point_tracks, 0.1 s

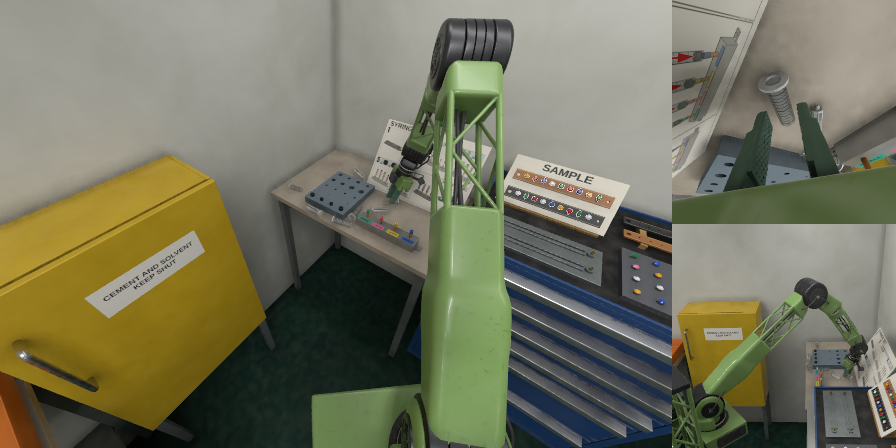R 227 -100 1137, -29 72 63, 17 69 -71, 30. Base. Head -5 44. Camera 741, 0 -72 -69
0: (401.3, 175.8, 1.061)
1: (386.9, 195.8, 1.154)
2: (390.6, 203.1, 1.119)
base: (0.000, 0.000, 0.000)
head: (-0.090, 0.768)

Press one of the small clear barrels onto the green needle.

0: (400.6, 178.9, 1.071)
1: (386.5, 198.4, 1.164)
2: (390.1, 205.7, 1.129)
